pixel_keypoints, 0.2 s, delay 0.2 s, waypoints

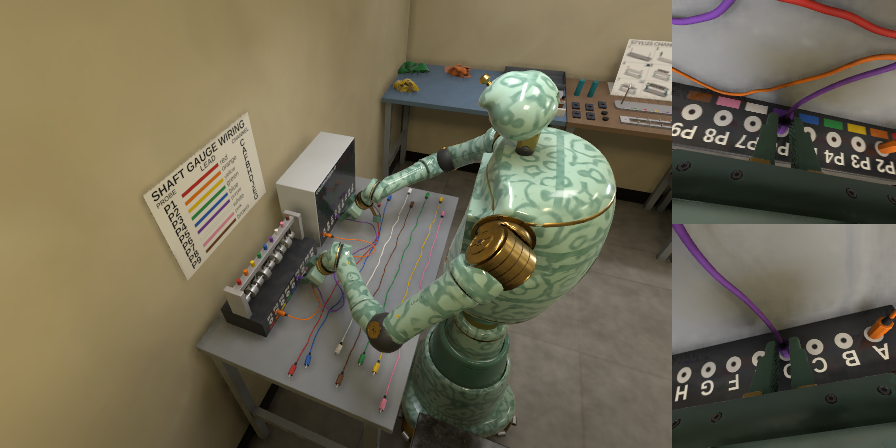R 26 -30 1447, -56 41 72, -39 63 -67, 14. L -103 182 1233, -55 42 72, -38 64 -67, 15. Base. Camera 1014, -5 -73 -68

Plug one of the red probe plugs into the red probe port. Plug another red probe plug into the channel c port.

R524467500508481502504492497 L488561499466587497472571502 B500500500
